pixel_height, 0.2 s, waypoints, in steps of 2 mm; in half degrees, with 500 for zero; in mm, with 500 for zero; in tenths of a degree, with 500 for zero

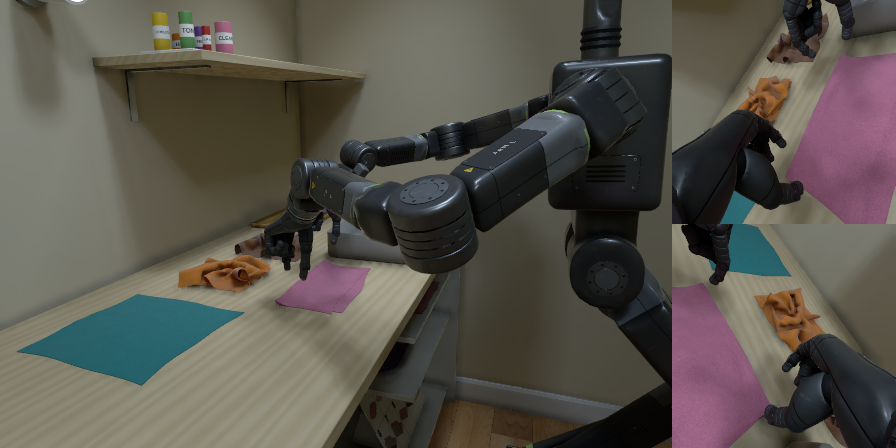R -45 319 1145, 2 100 -6, -98 0 -20, 31, tips 15 15 125, 15 79 125, 7 44 74, -10 40 66, -21 39 60. L -89 318 936, -3 100 0, 56 1 -83, 31, tips 15 -15 124, 15 -79 126, 6 -43 74, -10 -41 65, -21 -39 59. Base. Camera 1191, 0 24 97, 100 2 0

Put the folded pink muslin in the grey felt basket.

R319239437499482500501t500499500i501500500m500500500r500500500l500500500 L301266438500518501501t500500500i500499499m500500499r500500500l500500499 B500500500
